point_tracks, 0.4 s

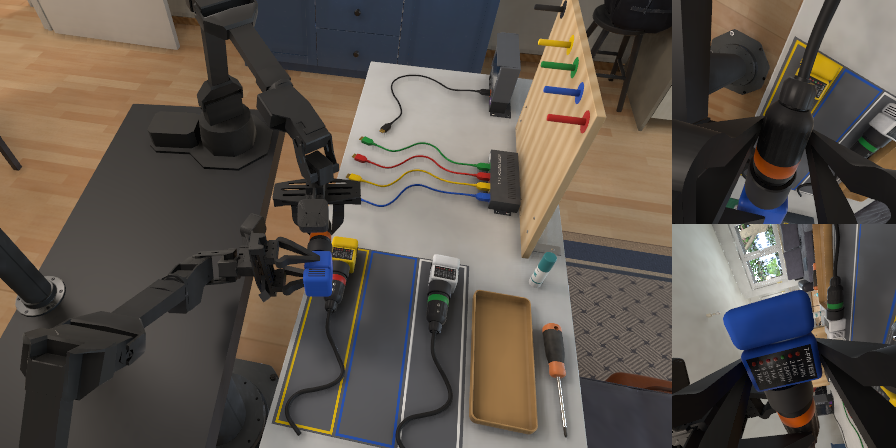R -38 74 833, 100 -3 -4, 5 64 76, 53. L -28 12 879, 4 72 70, 100 -2 -4, 38. Camera 847, 0 -63 -78
0: (246.5, 266.5, 0.838)
1: (311.8, 252.8, 0.805)
2: (315.3, 276.5, 0.861)
10: (315.2, 179.4, 0.795)
11: (335.4, 229.3, 0.878)
12: (304.5, 229.9, 0.880)

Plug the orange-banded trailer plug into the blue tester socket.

0: (246.4, 265.2, 0.838)
1: (311.9, 252.3, 0.809)
2: (315.0, 274.5, 0.854)
10: (315.4, 179.2, 0.796)
11: (332.8, 229.4, 0.878)
12: (307.5, 229.5, 0.880)
